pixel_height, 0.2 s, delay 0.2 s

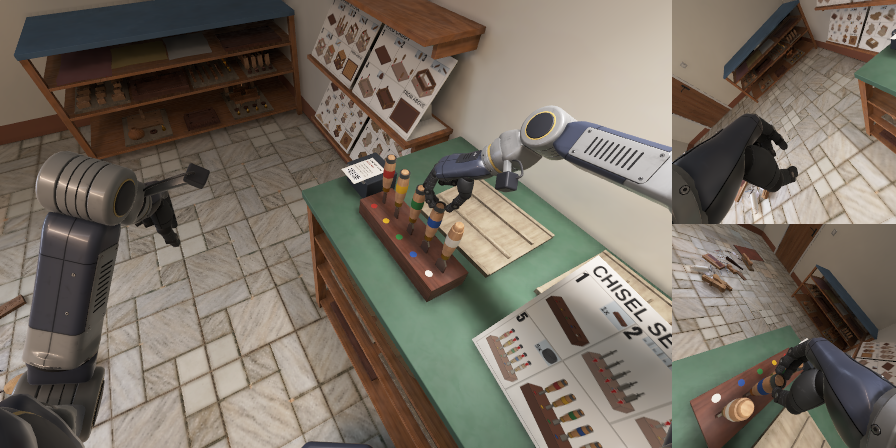R 224 491 475, -2 100 0, -84 -2 54, 18, tips 15 30 124, 24 63 125, 7 62 125, -10 43 56, -22 42 51. L -290 443 362, 0 100 0, 38 0 -92, 17, tips 15 -25 125, 15 -69 126, 6 -43 74, -10 -41 66, -21 -39 59. Base. Camera 715, 0 76 65, 100 0 0

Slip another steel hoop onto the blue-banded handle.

R440204219500500500502t500498500i500501500m500502500r501500500l501499501 Lt500501500i500500500m500500500r500500500l500500500 B500500500
